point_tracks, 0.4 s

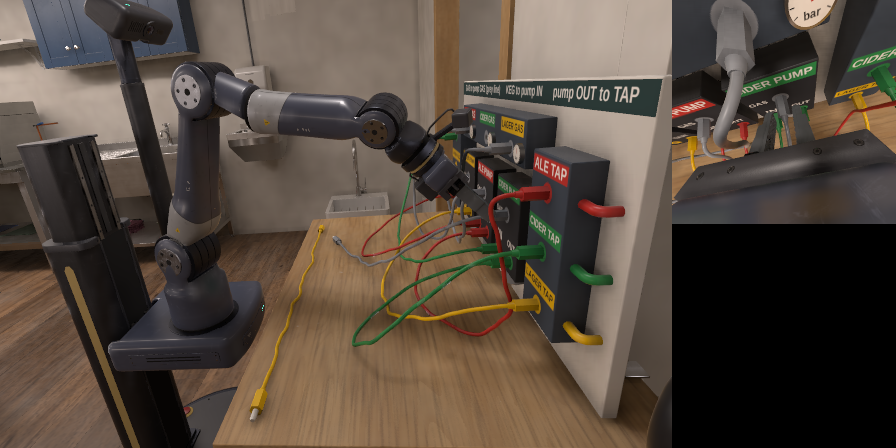R 245 -25 623, 78 61 16, -9 36 -93, 26. Base. Camera 404, -10 -94 -34
0: (429.1, 161.9, 0.604)
1: (478.8, 203.5, 0.644)
2: (486.3, 212.3, 0.601)
base: (0.000, 0.000, 0.000)

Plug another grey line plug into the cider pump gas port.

0: (388.9, 129.6, 0.577)
1: (437.2, 173.0, 0.635)
2: (449.1, 179.6, 0.588)
